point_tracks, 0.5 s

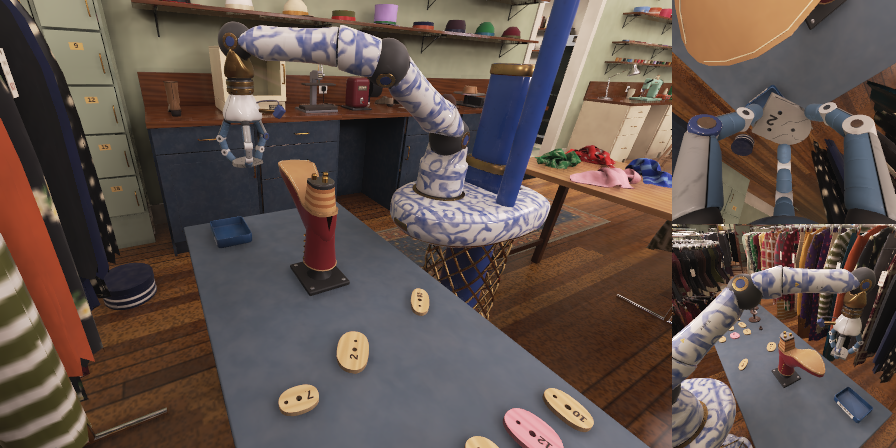R -223 -165 805, -4 89 46, -62 34 -71, 56, tips 0 -36 146, 31 17 147, -32 19 146. Base. Camera 1257, 4 -89 -46
0: (240.9, 105.9, 0.749)
1: (257.5, 153.8, 0.832)
2: (232.3, 159.8, 0.778)
3: (0.000, -0.036, 0.146)
4: (0.031, 0.017, 0.147)
5: (-0.032, 0.019, 0.146)
base: (0.000, 0.000, 0.000)

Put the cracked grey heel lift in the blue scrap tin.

0: (221.5, 147.6, 0.849)
1: (237.3, 188.3, 0.921)
2: (215.2, 192.1, 0.889)
3: (0.000, -0.032, 0.146)
4: (0.024, 0.015, 0.145)
5: (-0.026, 0.015, 0.145)
